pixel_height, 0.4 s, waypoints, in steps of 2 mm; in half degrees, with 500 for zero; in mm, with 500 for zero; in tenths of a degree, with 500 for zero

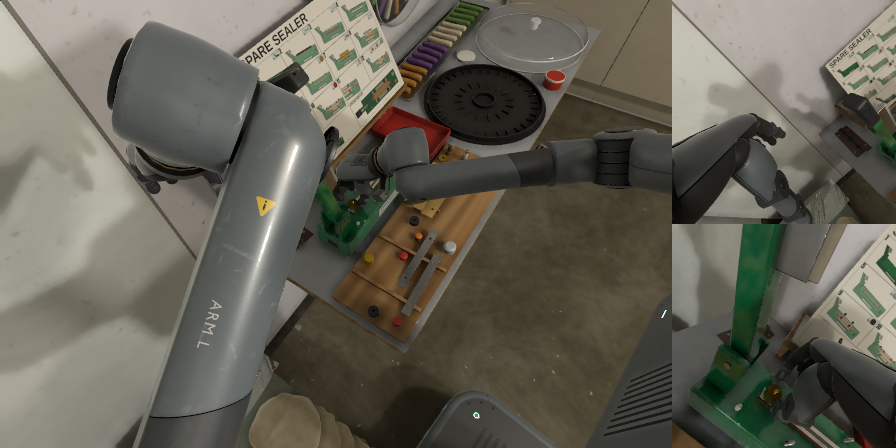R -17 722 555, -5 100 1, -85 -5 52, 16, tips 15 23 124, 25 68 125, 6 44 75, -13 40 67. L -172 349 283, 0 100 0, 74 0 -67, 96, tips 17 13 122, 29 -106 123, 6 -107 125, -18 -107 121. Base. Camera 1660, -6 83 56, 100 7 0

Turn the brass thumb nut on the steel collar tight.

R357201470500500499499t501502500i500500500m500500500r500500500 L205193656500500500500 B500500500
